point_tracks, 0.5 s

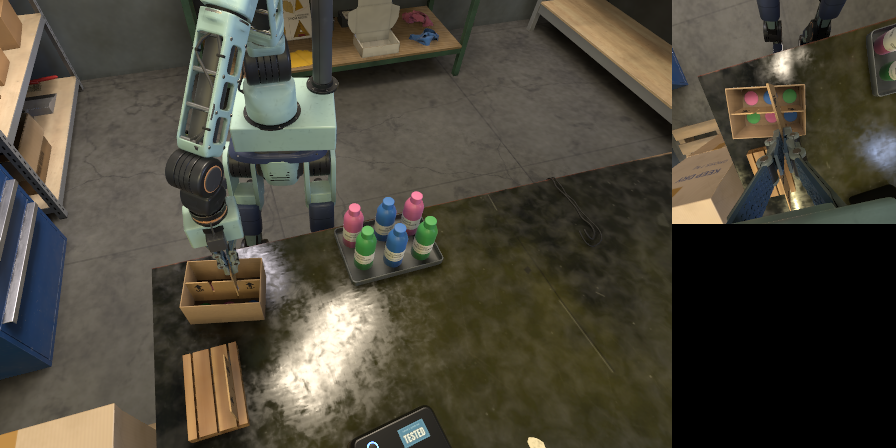R -227 88 863, -2 60 80, 96 -22 18, 2. Base. Camera 1747, 2 -60 -80
0: (216.4, 231.2, 0.767)
1: (223.5, 265.3, 0.861)
2: (233.9, 262.9, 0.865)
base: (0.000, 0.000, 0.000)

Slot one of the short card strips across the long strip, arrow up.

0: (216.0, 237.6, 0.776)
1: (223.3, 271.0, 0.869)
2: (232.7, 268.8, 0.873)
